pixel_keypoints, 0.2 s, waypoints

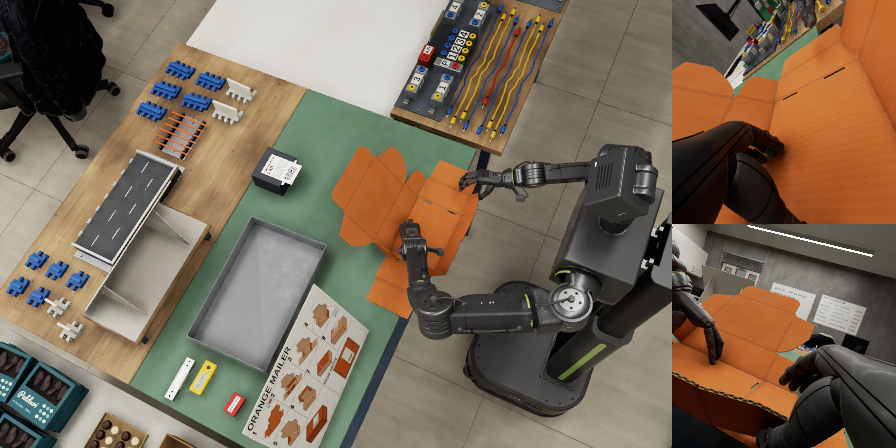R 428 -97 1994, -54 54 64, -81 -53 -24, 50, tips 13 12 105, 17 73 106, 3 75 105, -10 79 102, -23 80 90. L 248 52 1986, 8 38 92, 3 92 -38, 81, tips 11 12 102, 18 -89 104, 4 -89 105, -11 -90 102, -23 -88 86. Base. Camera 1853, -8 -42 -91

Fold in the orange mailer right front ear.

R658420500643465502620441499t501481498i500505499m500504500r500500500l500500500 L578503505578547503575503504t504496502i500500500m499498502r500500500l500500499 B500500500
